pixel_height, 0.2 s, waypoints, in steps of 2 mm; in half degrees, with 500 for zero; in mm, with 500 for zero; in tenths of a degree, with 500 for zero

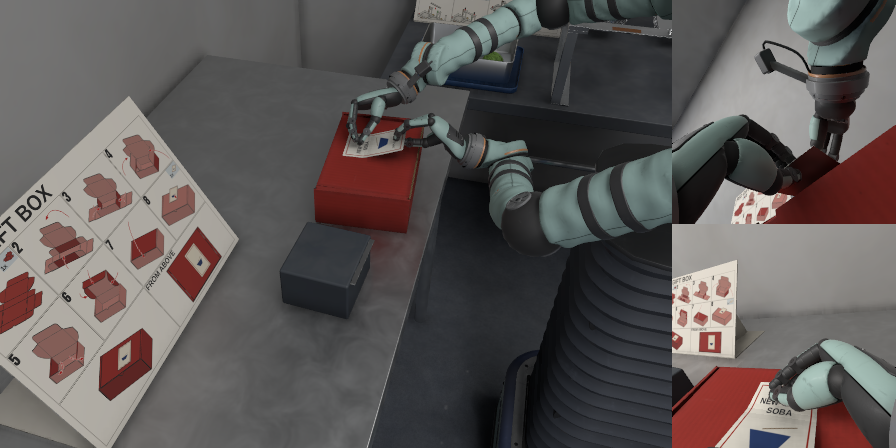R 37 662 979, -24 56 -79, -96 0 29, 0, tips 13 37 104, 18 45 105, 4 40 104. L 111 652 967, -92 34 17, 36 93 6, 1, tips 12 -31 104, 17 -44 105, 4 -47 105. Base. Camera 1556, -1 67 75, 100 1 0

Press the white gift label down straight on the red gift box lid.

R360139445500500499500t500502498i500497499m500501500 L402136452500500500509t500505500i500493501m500496500 B500500500
